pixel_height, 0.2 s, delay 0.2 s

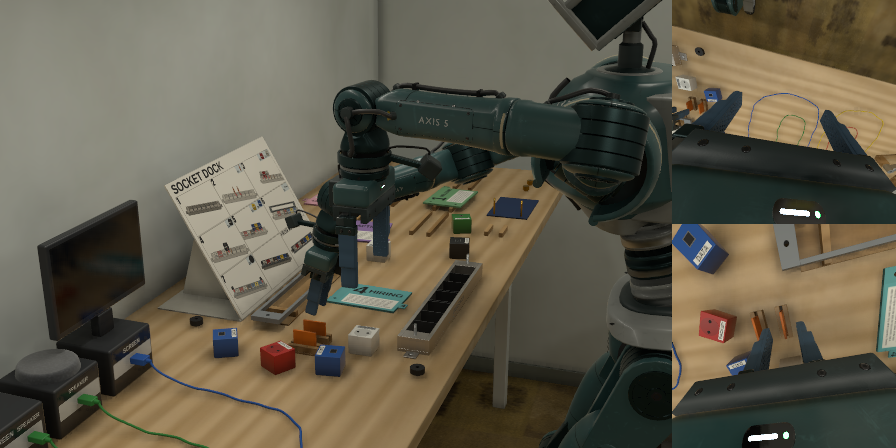R -51 679 1555, -22 97 9, 37 0 93, 34. L 29 444 1148, 0 100 0, -37 0 -93, 110. Base. Camera 757, -1 32 95, 100 2 0

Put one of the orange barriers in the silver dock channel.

R315307069500501500486 L365261313 B500500500
